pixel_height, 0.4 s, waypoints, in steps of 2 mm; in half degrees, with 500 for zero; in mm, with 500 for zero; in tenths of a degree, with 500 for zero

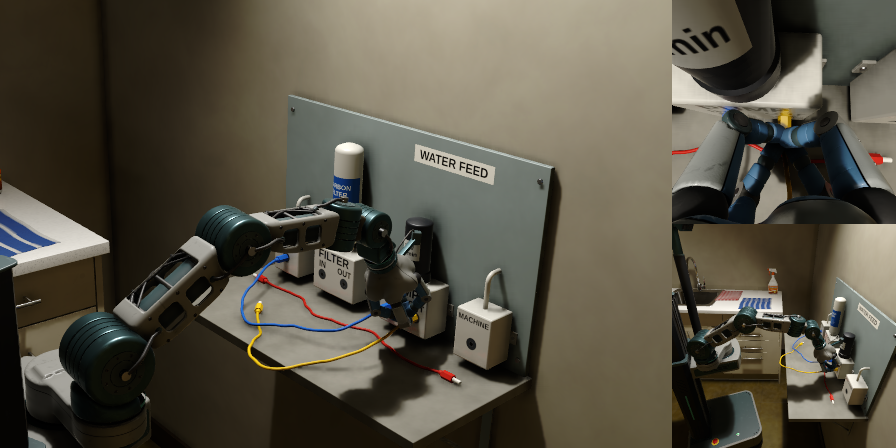R 172 774 1604, 36 85 37, 8 37 -92, 3, tips 0 -10 151, 5 0 147, 0 12 152, -11 0 153. Base. Camera 1698, 1 34 94, 100 -4 0

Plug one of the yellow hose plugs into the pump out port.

R404315462502500498497t500525480i467500468m500458458r543500456 B501500501
